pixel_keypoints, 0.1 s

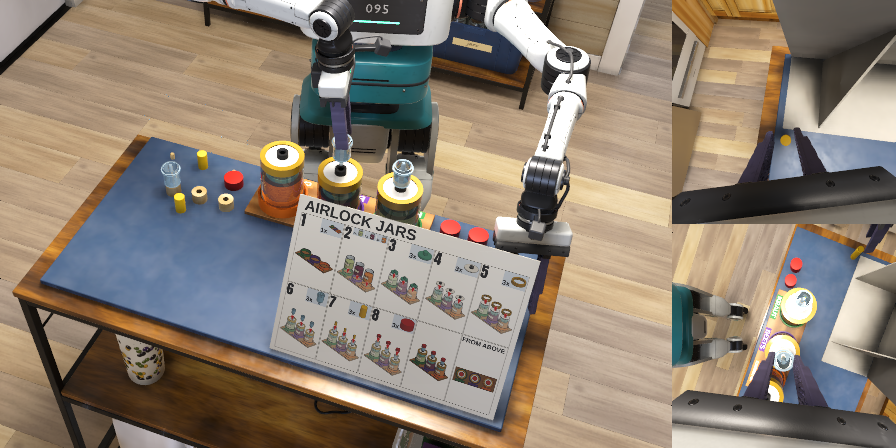R 14 -168 1622, 8 70 71, -14 72 -68, 34. L 338 148 1564, -6 89 45, -100 -8 3, 37. Base. Camera 1318, 4 -68 -73

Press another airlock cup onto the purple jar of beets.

R501291500508357497504378503 L692533500 B500500500
